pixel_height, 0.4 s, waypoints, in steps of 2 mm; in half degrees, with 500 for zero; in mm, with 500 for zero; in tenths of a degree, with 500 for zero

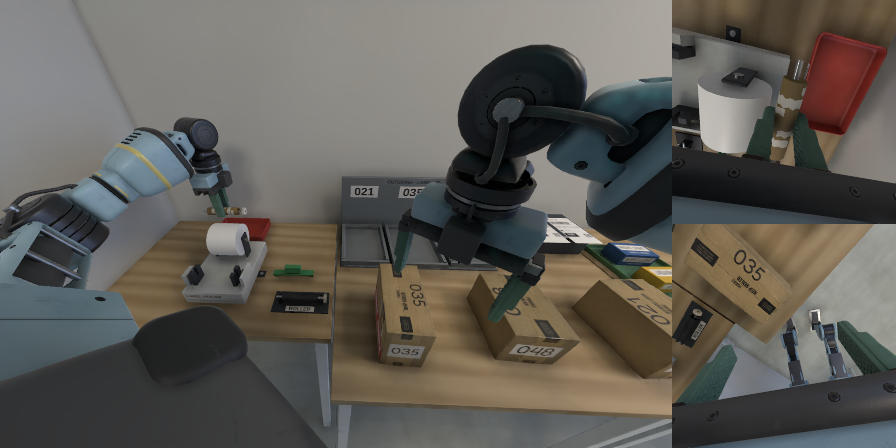R 141 232 193, 0 100 0, 78 0 -63, 110. L -325 340 550, 2 100 -2, 4 2 100, 21. Base. Camera 1312, 0 58 82, 100 0 0

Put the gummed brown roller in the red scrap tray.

R443283540 L234214455501501502479 B500500500
